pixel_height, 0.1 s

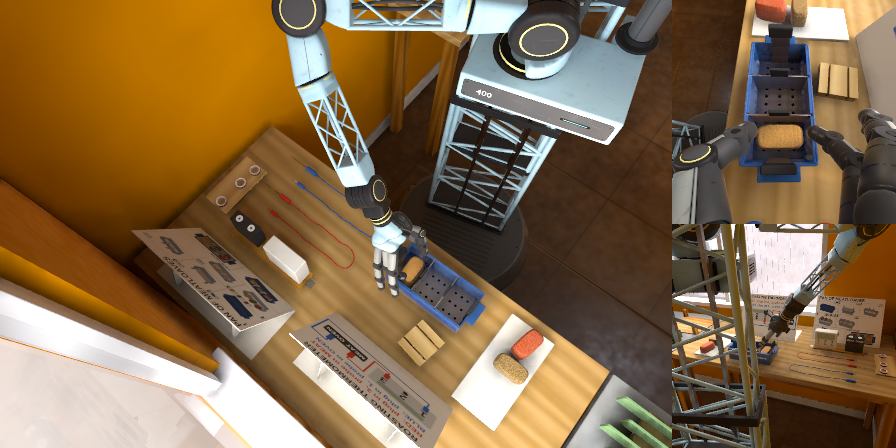R 126 1406 477, 45 79 -42, -67 -1 -74, 69, tips 0 -49 176, 30 103 172, 0 43 178, -30 103 172. Base. Camera 1526, -6 92 39, 100 6 0

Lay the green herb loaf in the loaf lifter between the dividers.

R414264140500508500512t500494500i500515490m500508500r500517489 B500500500
